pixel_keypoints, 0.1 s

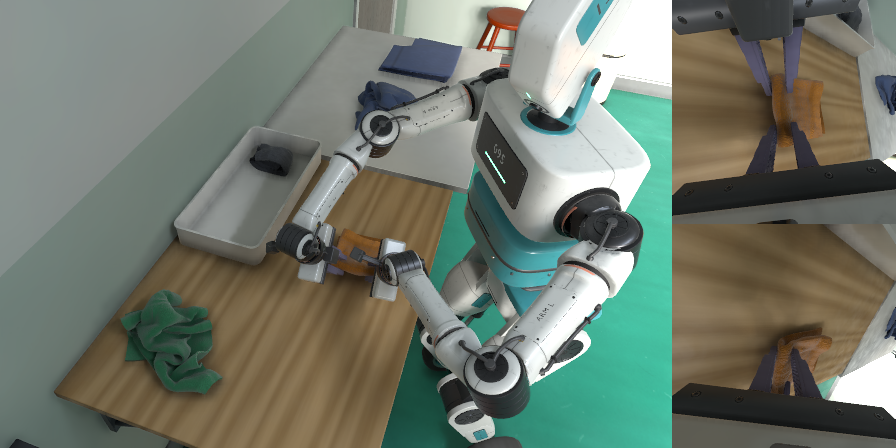R 8 99 1284, 36 25 90, 22 -96 18, 26. L 88 116 1271, -17 12 98, 21 -97 15, 26. Base. Camera 1788, 3 -71 -70

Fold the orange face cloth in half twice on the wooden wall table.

R482535481499570478503542481 L549556479537554481533581477 B500500500
